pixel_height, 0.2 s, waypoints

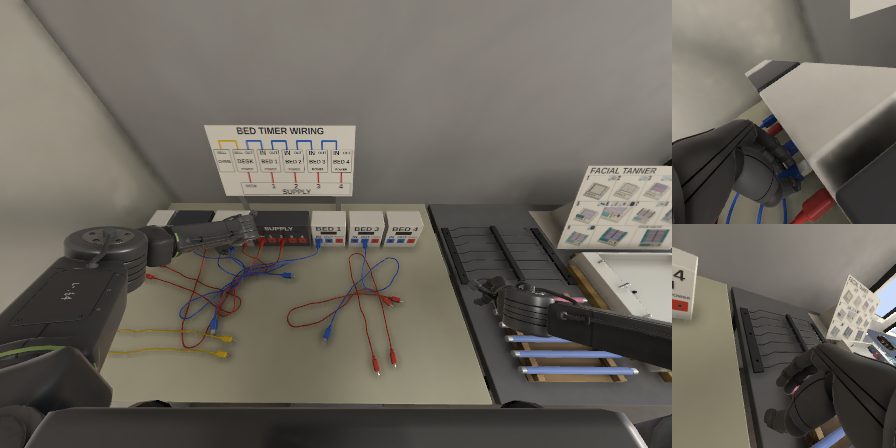R 379 572 228, -10 99 10, 71 0 71, 27, tips 13 19 104, 17 59 105, 3 59 105, -11 59 102, -23 62 91. L -366 657 448, -6 97 22, 99 8 -9, 10, tips 13 -27 104, 19 -49 106, 4 -50 105, -10 -50 101, -24 -44 92. Base. Head 0 50. Camera 705, 0 77 64, 100 0 0

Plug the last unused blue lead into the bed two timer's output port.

R480295133500500500501t500500500i500501500m500500500r500500500l500499500 L232243049500500500490t503472488i498520490m500509496r500500500l500500500 B500500500 E500500
